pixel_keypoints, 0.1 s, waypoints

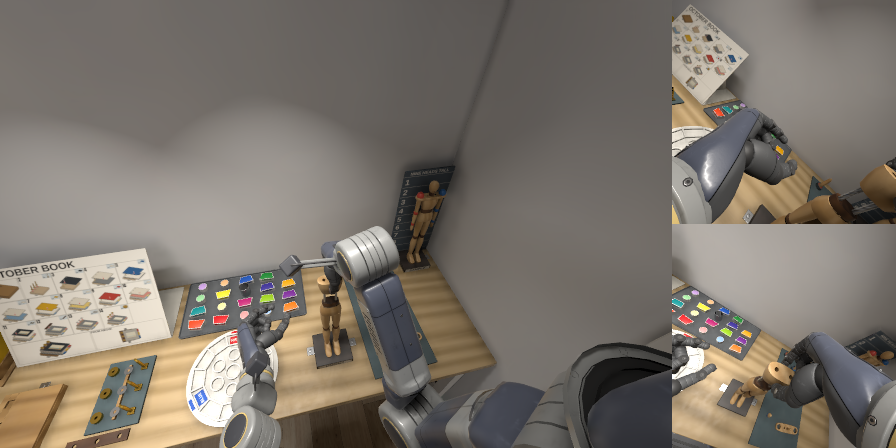R -12 124 569, -8 75 66, -20 -66 72, 15, tips 15 25 124, 15 66 125, 6 45 63, -10 42 56, -22 42 51. L -134 204 595, 44 -32 84, 88 32 -34, 17, tips 15 -24 124, 15 -69 126, 6 -43 75, -10 -40 66, -22 -39 60. Base. Camera 1634, 0 -73 -69

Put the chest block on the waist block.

R498537530494597535493585516t502519495i503482494m500500500r500499501l500500500 L403688501450637499434625503t500500500i500500500m500500499r500500500l500500500 B501500500
